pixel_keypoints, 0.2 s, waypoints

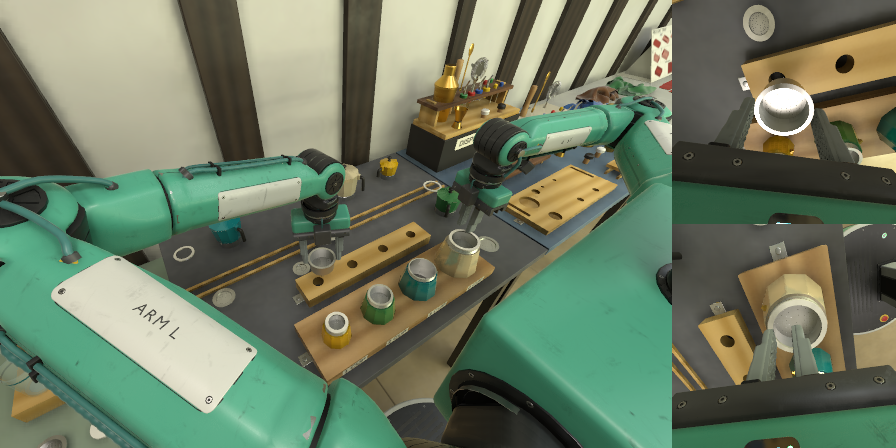R 307 -1 703, -1 74 67, 44 61 -66, 17. L -31 68 655, 0 74 67, 99 -9 11, 61. Base. Camera 619, 0 -74 -68

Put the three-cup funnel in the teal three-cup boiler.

R642408542621465536632478538 L505466467521530471488536472 B500500500
